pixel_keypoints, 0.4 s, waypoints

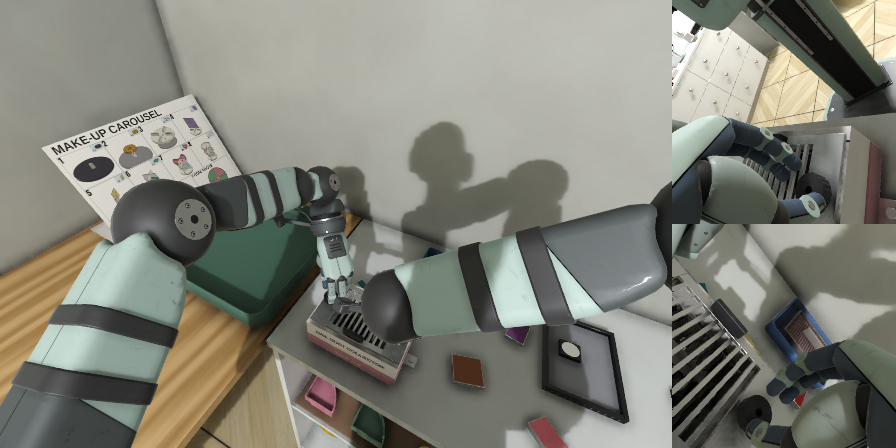R 117 175 544, 0 77 64, 50 -56 66, 25, tips 16 23 104, 20 57 105, 5 63 105, -8 36 47. L -8 128 602, 0 77 64, -33 -61 72, 24, tips 19 -22 104, 20 -58 105, 5 -60 105, -9 -36 47. Base. Camera 591, 0 -76 -65

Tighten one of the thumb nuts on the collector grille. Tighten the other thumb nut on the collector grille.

R609573355591679353591626397t497488501i500511500m500507500r500498506 L477500443471560456489590446t494510501i499491501m500493500r500502506 B500500500
